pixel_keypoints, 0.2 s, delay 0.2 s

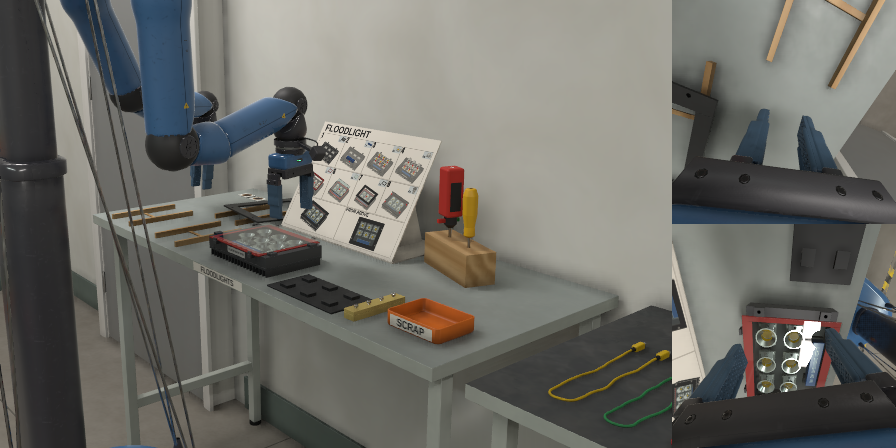R -97 -35 1773, 0 97 26, -59 21 -78, 94. L -381 -115 2307, -8 96 25, -78 -22 59, 36. Base. Camera 557, 0 -97 -26

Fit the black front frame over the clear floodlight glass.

R454393500 L367376500 B514516443
